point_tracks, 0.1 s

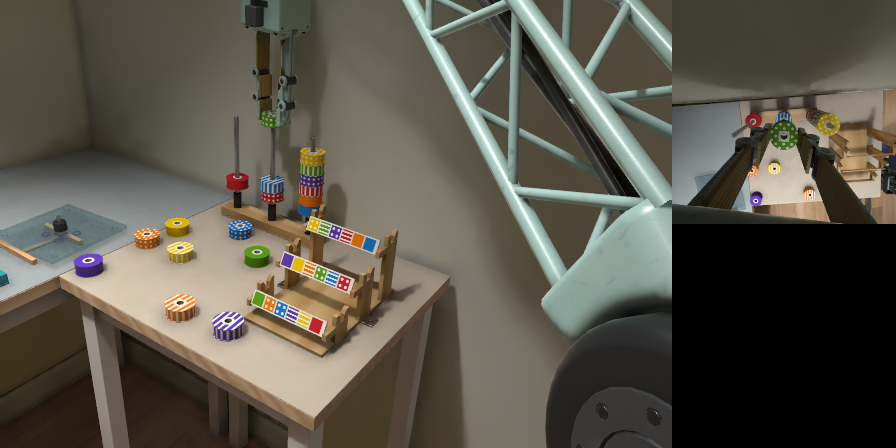R -128 -234 1176, -6 89 45, 70 36 -62, 49. Base. Camera 596, 7 -89 -44
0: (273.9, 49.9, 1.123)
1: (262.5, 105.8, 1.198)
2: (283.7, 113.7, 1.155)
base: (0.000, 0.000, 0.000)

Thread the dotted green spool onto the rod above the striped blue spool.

0: (273.7, 56.6, 1.128)
1: (263.0, 112.0, 1.202)
2: (283.0, 119.7, 1.161)
